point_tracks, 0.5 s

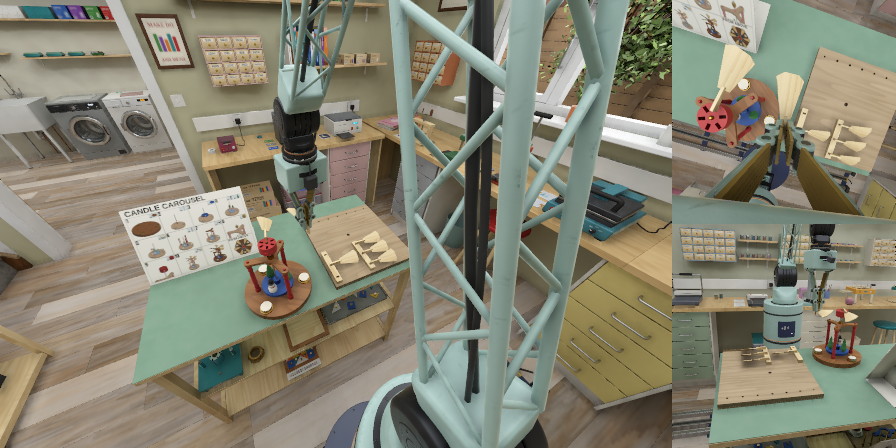R -102 -8 751, -4 71 71, 82 -38 42, 5. Base. Camera 758, 0 -76 -65
0: (302.2, 191.8, 0.666)
1: (301.3, 222.0, 0.746)
2: (307.8, 219.2, 0.756)
base: (0.000, 0.000, 0.000)

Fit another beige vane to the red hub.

0: (293.3, 189.6, 0.631)
1: (292.0, 223.0, 0.704)
2: (294.4, 219.0, 0.719)
